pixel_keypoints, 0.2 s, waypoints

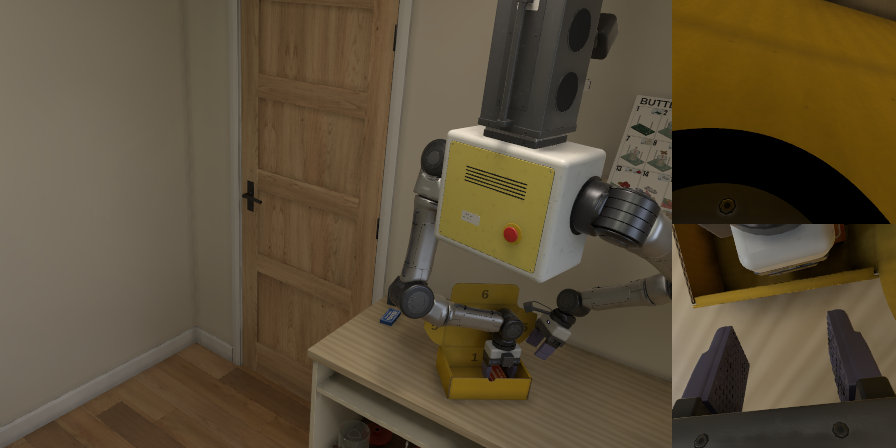R 597 367 1699, -50 81 30, -6 -38 92, 56. L 491 452 1737, -5 92 38, 99 1 13, 67. Base. Camera 1076, 6 -92 -38

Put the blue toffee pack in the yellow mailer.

R724637500 L667652489674703489646703489 B500500500
